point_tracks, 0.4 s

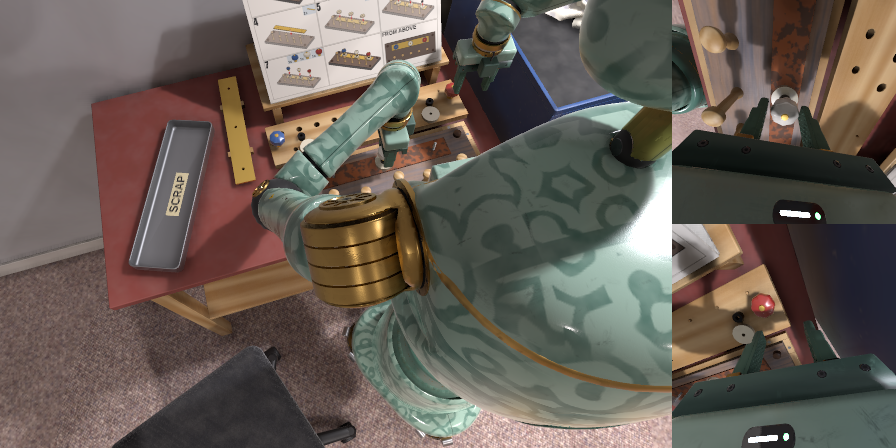R 307 -314 960, 2 38 93, 99 -12 2, 54. L 110 -157 924, 2 39 92, -16 -91 38, 43. Base. Camera 865, -3 -38 -92
0: (486.5, 44.0, 0.849)
1: (454.1, 86.5, 0.960)
2: (486.3, 82.9, 0.961)
10: (390.9, 117.3, 0.813)
11: (382.4, 139.2, 0.936)
12: (388.3, 163.6, 0.912)
base: (0.000, 0.000, 0.000)

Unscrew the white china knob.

0: (486.6, 43.9, 0.849)
1: (454.1, 86.4, 0.959)
2: (486.3, 82.8, 0.961)
10: (390.9, 117.3, 0.813)
11: (384.7, 146.7, 0.929)
12: (385.7, 155.6, 0.920)
